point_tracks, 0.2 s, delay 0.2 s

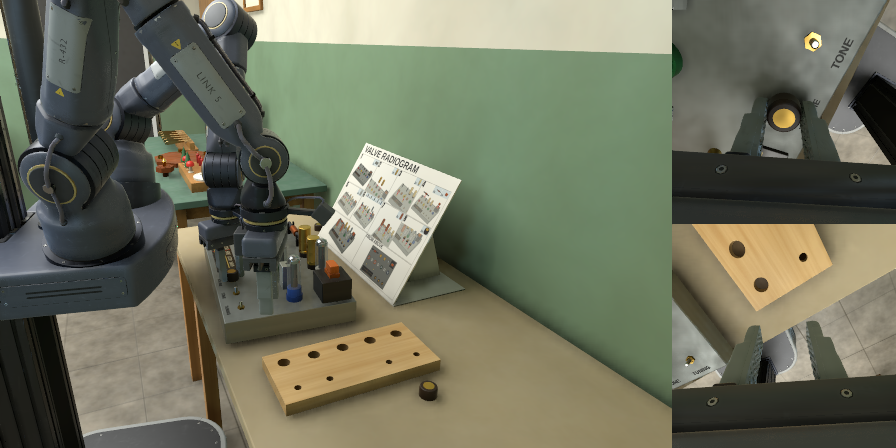R -103 115 756, -1 94 35, -5 35 -94, 38. L -222 104 1045, -1 93 36, -81 20 -55, 28. Base. Camera 538, 1 -94 -35
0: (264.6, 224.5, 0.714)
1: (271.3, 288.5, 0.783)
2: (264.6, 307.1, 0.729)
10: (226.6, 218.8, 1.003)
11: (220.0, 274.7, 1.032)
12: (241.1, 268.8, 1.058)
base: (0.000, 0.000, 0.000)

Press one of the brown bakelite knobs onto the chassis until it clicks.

0: (264.6, 224.7, 0.715)
1: (271.3, 288.7, 0.784)
2: (264.6, 307.2, 0.730)
10: (226.9, 222.0, 1.005)
11: (222.1, 277.0, 1.037)
12: (239.5, 272.2, 1.059)
